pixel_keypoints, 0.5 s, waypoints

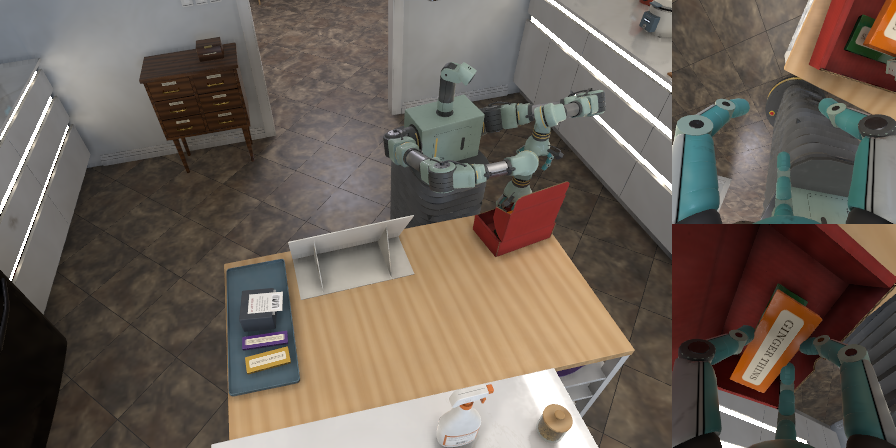R 656 -41 1743, 8 69 72, -35 -65 67, 48, tips 0 -45 147, 19 17 144, -19 17 144. L 754 -214 1809, 8 69 72, -40 68 -61, 88, tips 0 52 147, 45 -26 147, -45 -26 147. Base. Camera 1370, -8 -69 -72

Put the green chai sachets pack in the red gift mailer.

R677462523675503525666490519t500527493i500482497m499483497 L701375500686423504699402496t500500500i500500500m501500500 B500500500
